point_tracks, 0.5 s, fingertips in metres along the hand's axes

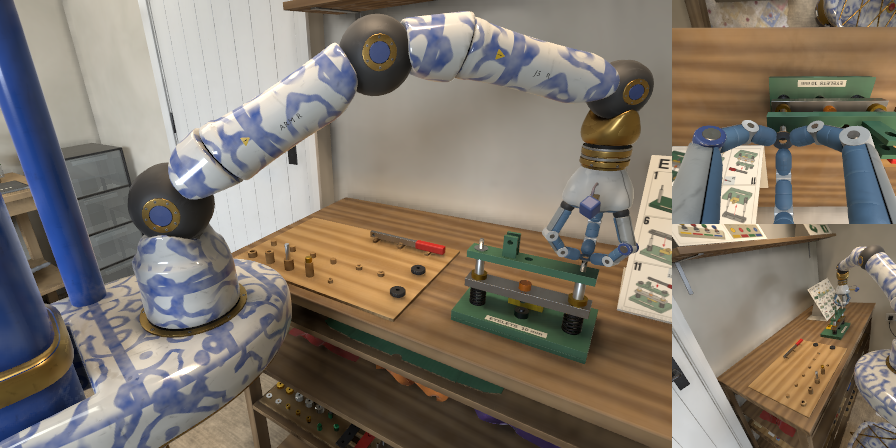R 389 54 624, 6 92 38, -39 -33 86, 18, tips 0 -18 132, 14 8 132, -15 8 132. Base. Camera 464, -6 -92 -38
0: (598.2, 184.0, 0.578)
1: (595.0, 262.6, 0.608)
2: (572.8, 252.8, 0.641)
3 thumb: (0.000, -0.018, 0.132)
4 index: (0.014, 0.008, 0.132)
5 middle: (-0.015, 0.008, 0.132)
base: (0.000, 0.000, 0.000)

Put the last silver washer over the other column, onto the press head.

0: (596.7, 191.2, 0.582)
1: (589.0, 266.9, 0.619)
2: (575.9, 260.9, 0.638)
3 thumb: (0.000, -0.015, 0.130)
4 index: (0.010, 0.005, 0.130)
5 middle: (-0.010, 0.006, 0.130)
